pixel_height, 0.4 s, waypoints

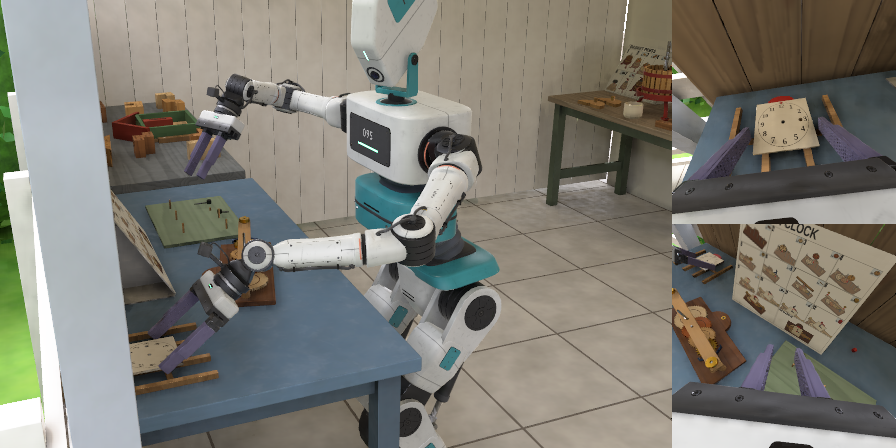R -373 600 1941, -43 75 -50, -76 0 65, 40. L -344 759 1309, -73 62 -28, -36 0 93, 125. Base. Camera 784, 0 36 93, 100 1 0

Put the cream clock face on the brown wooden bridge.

R195171184 L160345029500500500474 B500500500
